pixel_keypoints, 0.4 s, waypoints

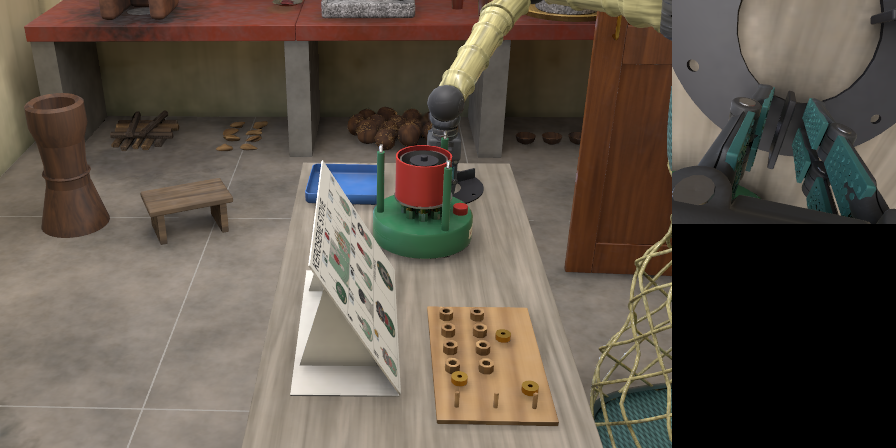R 269 -88 2118, 2 88 47, 100 1 -5, 30. Camera 943, -2 -88 -47

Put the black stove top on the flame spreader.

R606383501600448500608448501
